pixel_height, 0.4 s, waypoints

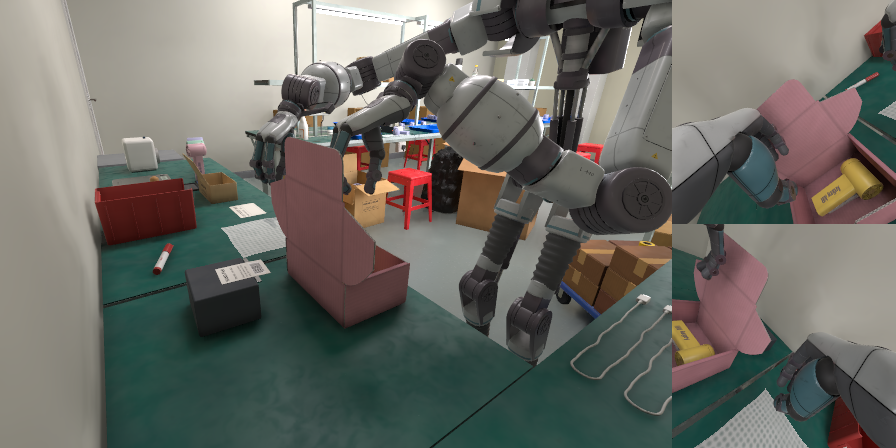R -156 215 843, -8 99 -12, -52 -15 -84, 13, tips 22 41 153, 30 75 155, 6 75 154. L 39 168 615, -5 97 -22, 83 17 53, 46, tips 21 -25 153, 30 -91 154, 5 -91 154. Camera 402, 0 38 93, 100 -1 0

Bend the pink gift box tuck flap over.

R273176186500500500499t500500500i500500499m500501500 L335128334510502517500t500500500i500500500m500500500
